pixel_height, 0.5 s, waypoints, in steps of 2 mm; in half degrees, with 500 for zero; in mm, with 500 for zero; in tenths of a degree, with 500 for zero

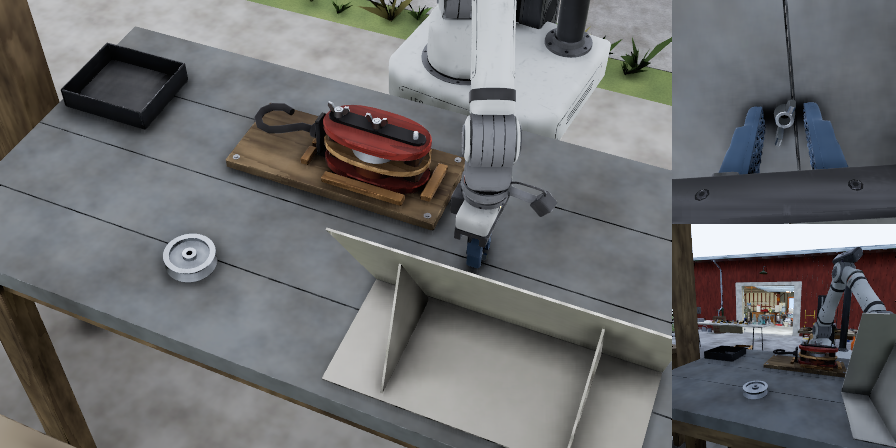R 175 1097 953, 0 100 0, -43 0 -90, 30. Base. Camera 1932, -3 73 68, 100 4 0

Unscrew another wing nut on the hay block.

R480231438500500500510 B500500500
